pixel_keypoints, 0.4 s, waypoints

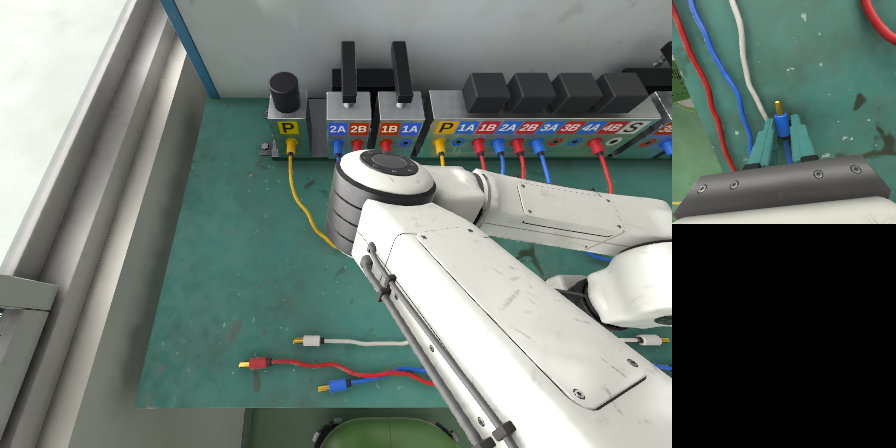R 337 174 496, -11 48 87, -1 -88 48, 21. Base. Head 0 67. Camera 543, 0 -39 -92

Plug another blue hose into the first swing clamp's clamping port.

R750620486691651499687634479 B500500500
